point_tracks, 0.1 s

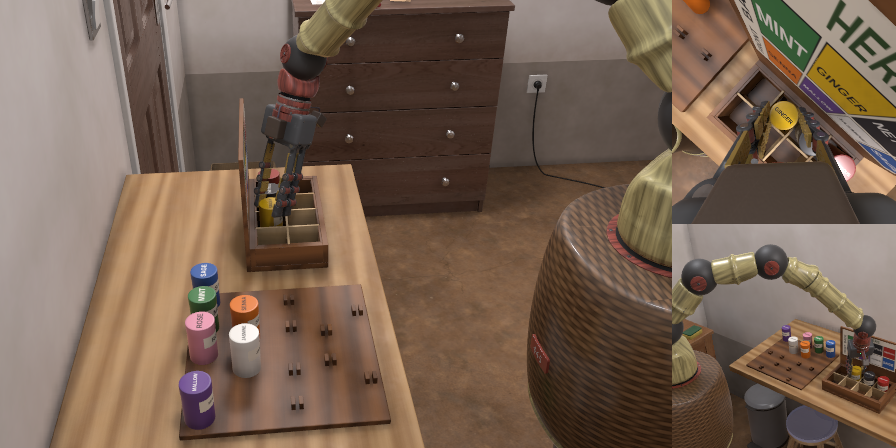R -123 -44 1398, -23 93 28, -78 -35 52, 44. Base. Camera 809, 0 -84 -54
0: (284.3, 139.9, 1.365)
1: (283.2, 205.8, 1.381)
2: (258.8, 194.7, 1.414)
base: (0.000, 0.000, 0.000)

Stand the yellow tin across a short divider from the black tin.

0: (284.4, 141.0, 1.365)
1: (284.8, 207.6, 1.380)
2: (257.7, 195.2, 1.417)
